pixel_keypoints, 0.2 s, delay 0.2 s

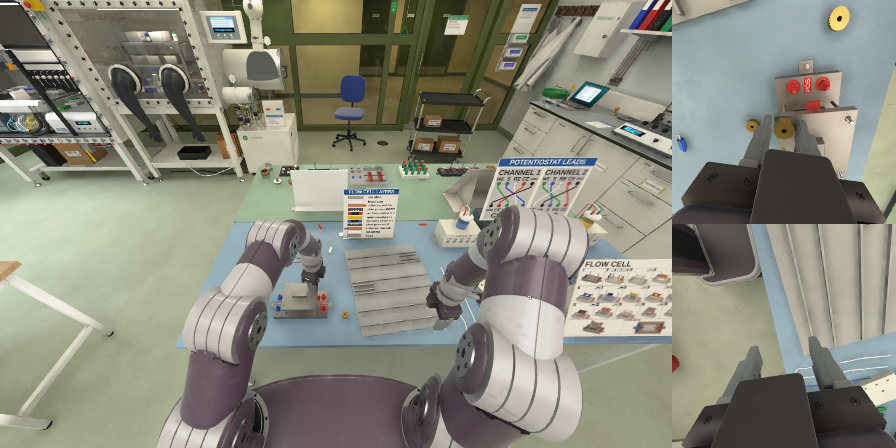R 311 287 706, 0 72 69, -1 -69 72, 64. L -85 234 877, 0 72 69, -28 67 -69, 33. Base. Camera 868, 0 -72 -69

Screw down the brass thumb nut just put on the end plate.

L475560501481594505474581497 B500500500
